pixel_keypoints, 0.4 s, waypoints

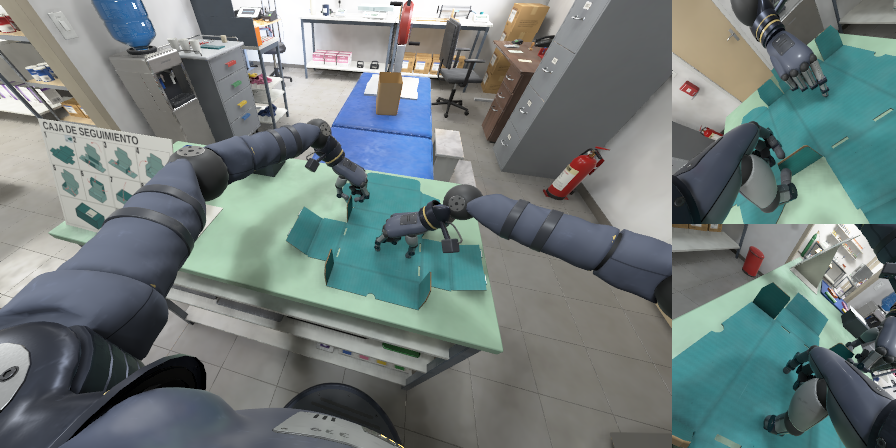R 155 73 629, 0 66 75, -96 -21 18, 45, tips 15 5 125, 16 86 126, 6 44 72, -10 40 63, -21 39 57. L 48 -72 715, 0 66 75, -96 -21 18, 7, tips 18 -31 107, 18 -62 108, 6 -44 74, -10 -40 66, -21 -39 60. Base. Head 16 49. Camera 535, 0 -66 -75

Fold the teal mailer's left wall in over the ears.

R564502527564547523547541520t500504500i500498500m500500495r500500495l500501496 L517423525512469521518470523t500496500i501510500m500500500r500500500l500500500 B500500499
